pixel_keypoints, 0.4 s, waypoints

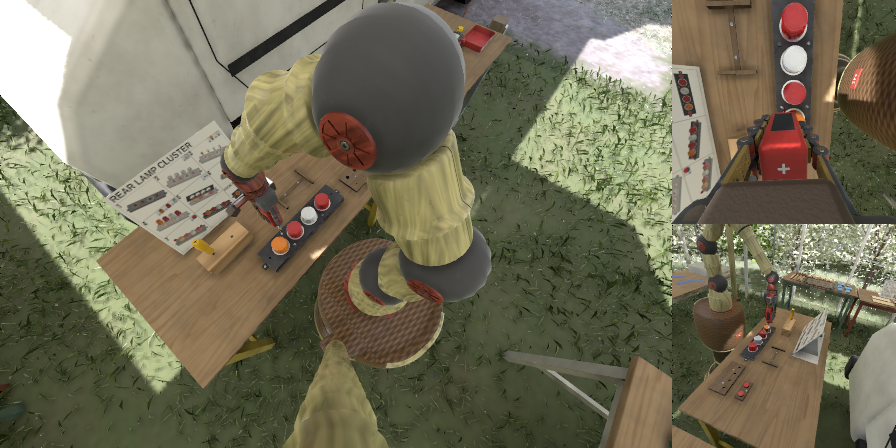R -206 -24 771, 0 39 92, 78 57 -24, 41. Base. Camera 897, 0 -39 -92

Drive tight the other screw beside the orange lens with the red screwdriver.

R439478473442496476454510478 B500500500
